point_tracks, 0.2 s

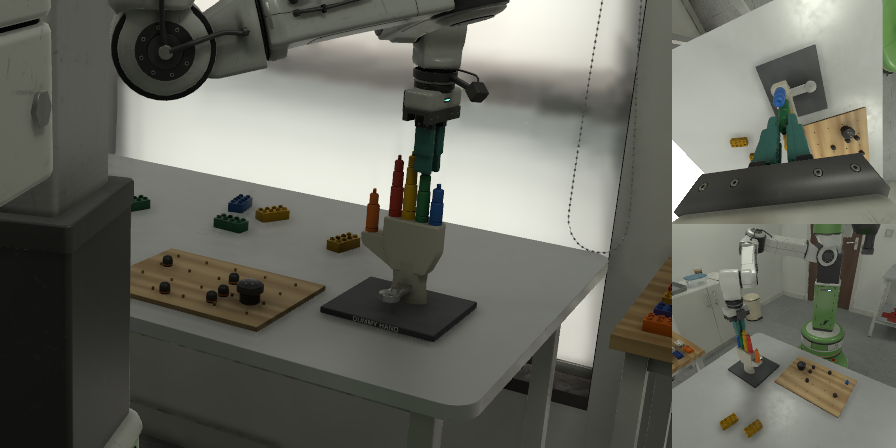R 145 -95 1721, -6 95 29, -60 20 -78, 14. Base. Camera 651, 6 -95 -29
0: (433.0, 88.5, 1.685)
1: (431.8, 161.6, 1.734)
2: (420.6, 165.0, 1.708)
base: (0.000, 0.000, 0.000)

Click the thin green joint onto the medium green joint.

0: (433.1, 86.9, 1.685)
1: (434.5, 159.3, 1.739)
2: (418.1, 164.2, 1.701)
